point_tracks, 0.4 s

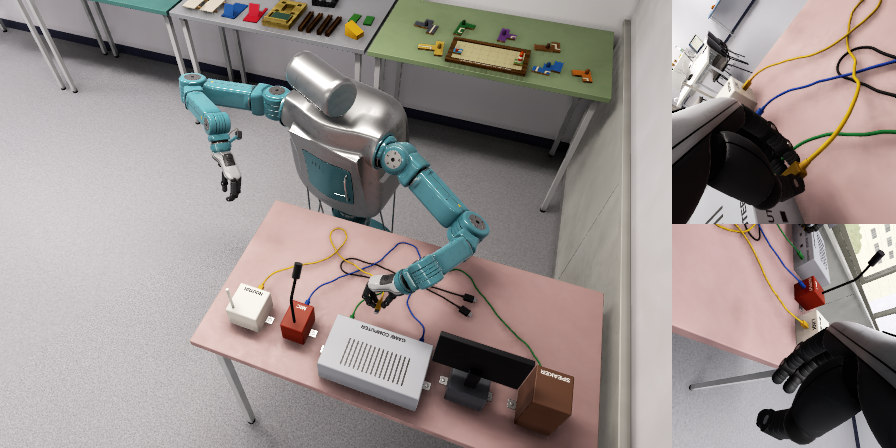R -348 -101 1577, -27 75 61, 57 63 -53, 30, tips 15 24 124, 21 69 126, 5 69 125. L 122 219 1358, -3 71 70, 94 26 -23, 9, tips 14 -35 124, 22 -59 125, 4 -59 125. Base. Camera 1286, -1 -63 -77
0: (232.4, 161.0, 1.505)
1: (223.8, 187.1, 1.591)
2: (230.8, 196.3, 1.564)
3: (0.015, 0.024, 0.124)
4: (0.021, 0.069, 0.126)
5: (0.005, 0.069, 0.125)
10: (382.8, 274.0, 1.275)
11: (383.6, 303.2, 1.355)
12: (373.7, 300.1, 1.362)
13: (0.014, -0.035, 0.124)
14: (0.022, -0.059, 0.125)
15: (0.004, -0.059, 0.125)
base: (0.000, 0.000, 0.000)

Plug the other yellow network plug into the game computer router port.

0: (232.4, 161.0, 1.505)
1: (223.8, 187.2, 1.591)
2: (230.7, 196.3, 1.564)
3: (0.016, 0.024, 0.124)
4: (0.021, 0.070, 0.125)
5: (0.004, 0.069, 0.125)
10: (382.5, 275.7, 1.277)
11: (381.8, 304.3, 1.359)
12: (375.0, 302.1, 1.363)
13: (0.015, -0.058, 0.115)
14: (0.021, -0.046, 0.120)
15: (0.004, -0.050, 0.121)
base: (0.000, 0.001, 0.000)
